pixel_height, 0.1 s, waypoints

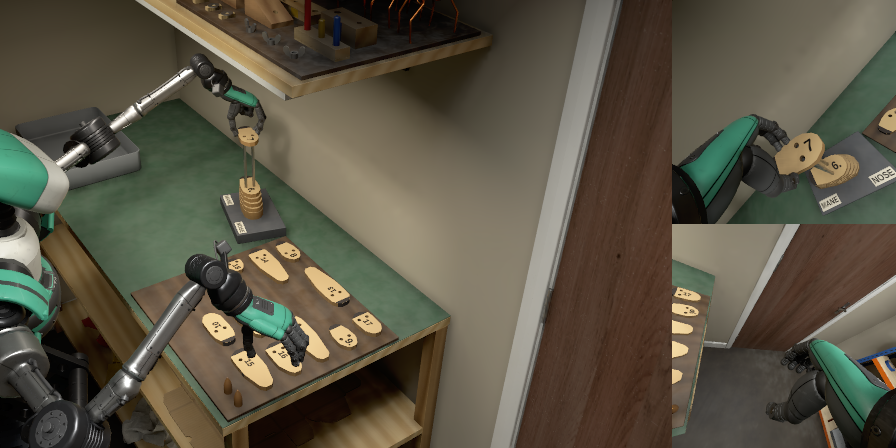R -82 970 1029, 1 100 1, 100 -1 5, 61, tips 15 9 124, 21 85 126, 4 85 125, -12 86 122, -28 88 109. L -212 978 1904, 2 100 1, -95 2 -32, 41, tips 14 -17 124, 24 -74 125, 6 -71 125, -10 -43 56, -22 -42 51. Base. Camera 1248, 2 56 83, 100 -3 0

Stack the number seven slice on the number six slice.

R273351277500499501499t500499500i500500500m500500500r500500500l500500500 L246133258500499500486t502482497i499509499m500507498r500501500l501501500 B500500500
